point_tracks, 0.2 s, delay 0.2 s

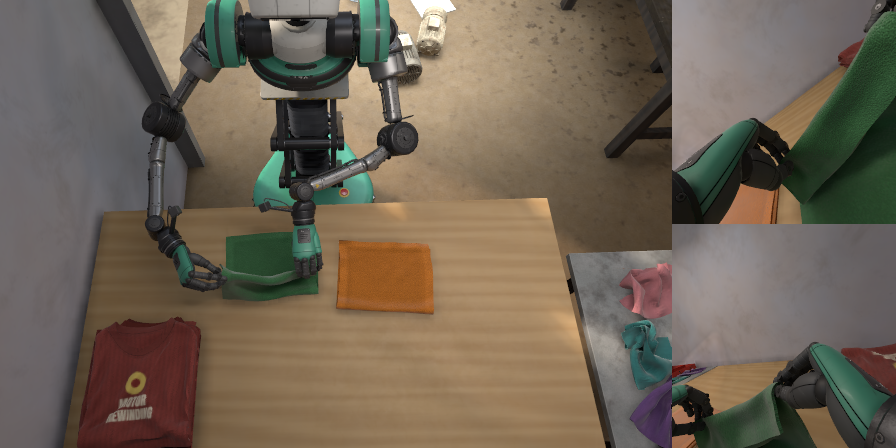R -299 140 1257, 88 35 32, 0 67 -74, 0, tips 16 40 125, 23 53 126, 4 51 126, -13 47 122, -27 49 109. L -92 128 1339, 3 73 68, -8 -68 73, 2, tips 16 -42 122, 21 -59 125, 4 -58 125, -13 -53 122, -28 -55 110. Base. Camera 2176, 0 -40 -92
0: (175.2, 261.7, 1.219)
1: (221.1, 273.8, 1.264)
2: (219.7, 279.6, 1.249)
3: (0.016, 0.040, 0.125)
4: (0.023, 0.053, 0.126)
5: (0.004, 0.051, 0.126)
6: (-0.013, 0.047, 0.122)
7: (-0.027, 0.049, 0.109)
10: (298.1, 238.6, 1.257)
11: (301.7, 266.1, 1.347)
12: (301.9, 272.1, 1.331)
13: (0.016, -0.042, 0.122)
14: (0.021, -0.059, 0.125)
15: (0.004, -0.058, 0.125)
16: (-0.013, -0.053, 0.122)
17: (-0.028, -0.055, 0.110)
base: (0.000, 0.000, 0.000)

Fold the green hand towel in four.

0: (171.4, 266.2, 1.205)
1: (217.9, 278.4, 1.251)
2: (216.5, 284.3, 1.236)
3: (0.016, 0.058, 0.119)
4: (0.021, 0.041, 0.122)
5: (0.004, 0.046, 0.123)
6: (-0.013, 0.048, 0.122)
10: (297.9, 246.2, 1.220)
11: (301.3, 272.1, 1.314)
12: (301.5, 277.9, 1.301)
13: (0.016, -0.050, 0.119)
14: (0.021, -0.051, 0.123)
15: (0.004, -0.055, 0.124)
16: (-0.013, -0.054, 0.122)
17: (-0.028, -0.056, 0.110)
